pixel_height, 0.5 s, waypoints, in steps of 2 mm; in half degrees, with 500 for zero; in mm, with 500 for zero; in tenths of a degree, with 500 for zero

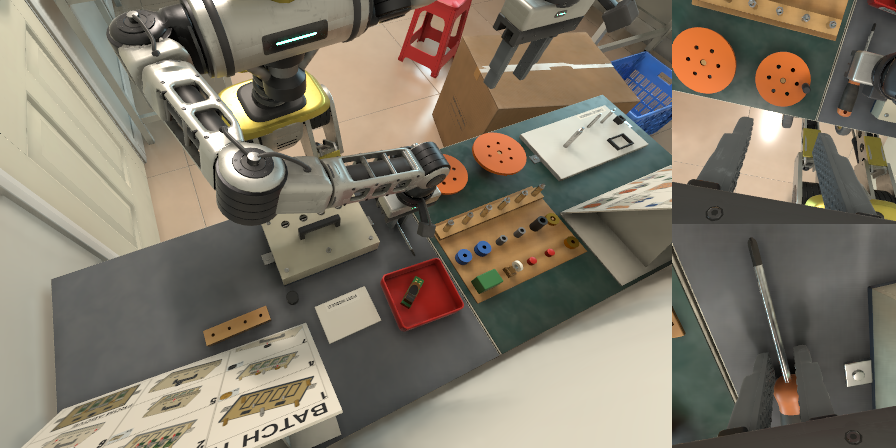R 164 635 356, -3 100 5, -91 0 -41, 18. L 290 338 463, 0 100 0, -92 0 -40, 50. Base. Camera 1451, 4 88 48, 100 -5 0

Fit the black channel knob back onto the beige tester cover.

R400208434500500500522 L506073556 B500500500
